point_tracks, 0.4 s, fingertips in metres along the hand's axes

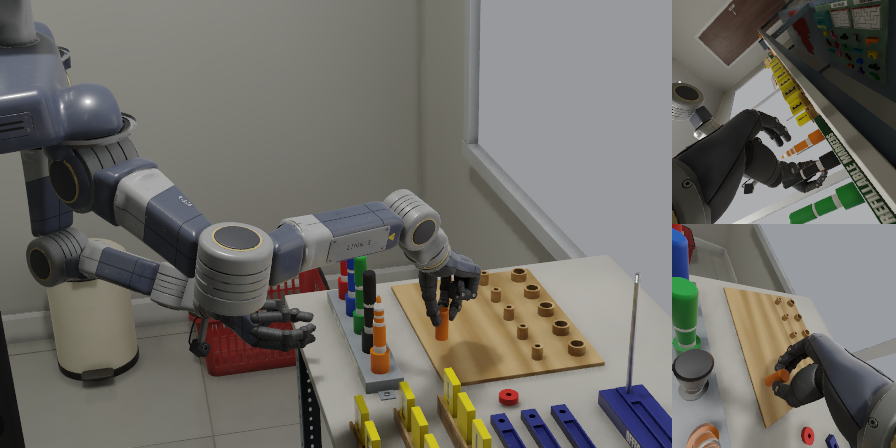R 166 140 1698, 4 91 41, 59 -35 72, 13, tips 15 31 124, 24 59 125, 6 59 125, -10 40 59, -21 40 54. L -48 157 1689, 100 -2 8, -8 -40 91, 33, tips 15 -23 124, 24 -70 125, 6 -71 125, -10 -40 66, -21 -39 59. Base. Camera 905, -4 -91 -41
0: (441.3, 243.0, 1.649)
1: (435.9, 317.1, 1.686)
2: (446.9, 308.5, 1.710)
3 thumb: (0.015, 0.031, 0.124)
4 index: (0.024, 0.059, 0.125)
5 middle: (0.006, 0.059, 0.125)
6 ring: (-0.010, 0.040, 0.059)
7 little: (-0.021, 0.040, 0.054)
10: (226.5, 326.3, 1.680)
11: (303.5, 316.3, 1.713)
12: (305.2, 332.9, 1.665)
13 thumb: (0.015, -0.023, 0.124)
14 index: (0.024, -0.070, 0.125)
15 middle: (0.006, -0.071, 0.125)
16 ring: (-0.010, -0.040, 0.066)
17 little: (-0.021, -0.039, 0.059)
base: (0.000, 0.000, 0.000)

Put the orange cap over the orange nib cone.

0: (407.6, 205.8, 1.593)
1: (404.2, 281.0, 1.637)
2: (413.5, 276.5, 1.649)
3 thumb: (0.016, 0.044, 0.120)
4 index: (0.023, 0.051, 0.122)
5 middle: (0.006, 0.053, 0.123)
6 ring: (-0.010, 0.042, 0.057)
7 little: (-0.021, 0.040, 0.052)
10: (226.1, 326.4, 1.680)
11: (303.1, 316.4, 1.713)
12: (304.8, 332.9, 1.665)
14 index: (0.024, -0.071, 0.125)
17 little: (-0.021, -0.039, 0.060)
